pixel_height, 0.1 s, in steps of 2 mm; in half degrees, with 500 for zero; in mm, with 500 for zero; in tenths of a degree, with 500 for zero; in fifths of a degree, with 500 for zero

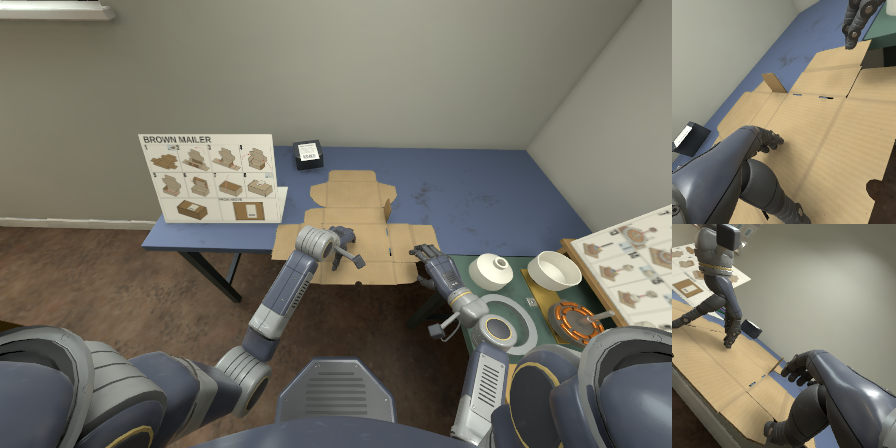R 237 595 300, -21 76 61, -25 -65 72, 66, tips 15 7 124, 21 87 125, 4 87 125, -12 88 122, -27 88 110. L 24 632 364, 1 100 2, -50 2 -86, 96, tips 15 12 123, 21 -106 124, 4 -106 126, -12 -107 122, -28 -103 103. Base. Head 0 53. Camera 1433, 0 80 61, 100 0 0

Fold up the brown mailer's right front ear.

R415271404506513502501t500500500i500500500m500500500r500500500l500502499 L343254395500500500500t500500501i500500500m500500500r500501500l500498500 B500500500
